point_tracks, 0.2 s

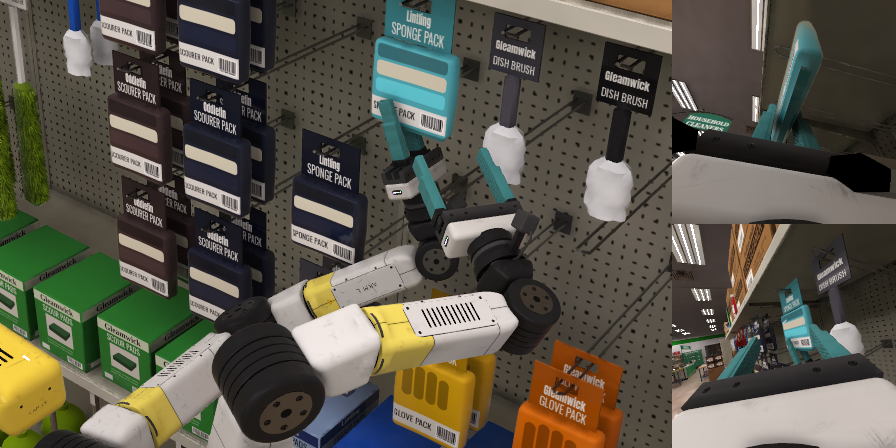R 162 -84 1553, -28 -77 57, 95 -13 29, 85. L 92 -191 1771, -30 -92 -27, 60 -40 70, 28. Camera 2274, 3 -86 -51
0: (482.1, 229.0, 1.484)
1: (416.4, 166.6, 1.538)
2: (485.9, 157.8, 1.568)
10: (414.0, 172.9, 1.803)
11: (401.5, 97.5, 1.788)
12: (384.3, 107.4, 1.754)

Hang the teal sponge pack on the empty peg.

10: (414.1, 172.7, 1.802)
11: (400.7, 97.8, 1.786)
12: (385.1, 106.7, 1.755)
